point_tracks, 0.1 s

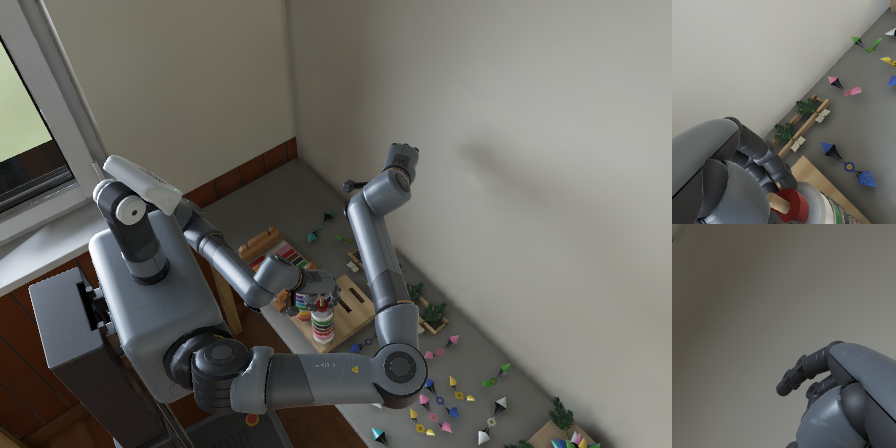R 143 -121 1324, 15 23 96, 26 -95 18, 48, tips 17 2 124, 27 90 125, 6 44 75, -13 40 66. L -35 206 1473, 1 62 79, -90 34 -26, 25, tips 16 -25 123, 25 -66 125, 6 -68 125, -14 -62 121. Camera 1479, -1 -62 -78
0: (394.5, 152.3, 1.209)
1: (393.7, 184.3, 1.318)
2: (400.9, 156.8, 1.330)
3: (0.017, 0.002, 0.124)
4: (0.027, 0.090, 0.125)
5: (0.006, 0.044, 0.075)
6: (-0.013, 0.040, 0.066)
10: (320.2, 277.9, 1.378)
11: (313.4, 306.7, 1.467)
12: (329.5, 300.0, 1.478)
13: (0.016, -0.025, 0.123)
14: (0.025, -0.066, 0.125)
15: (0.006, -0.068, 0.125)
16: (-0.014, -0.062, 0.121)

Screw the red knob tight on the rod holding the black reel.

0: (394.5, 152.3, 1.208)
1: (393.7, 184.3, 1.317)
2: (400.9, 156.9, 1.330)
4: (0.028, 0.091, 0.125)
6: (-0.013, 0.040, 0.067)
10: (320.1, 278.0, 1.378)
11: (316.0, 305.7, 1.468)
12: (326.9, 301.2, 1.476)
13: (0.018, -0.042, 0.119)
14: (0.024, -0.055, 0.122)
15: (0.006, -0.061, 0.122)
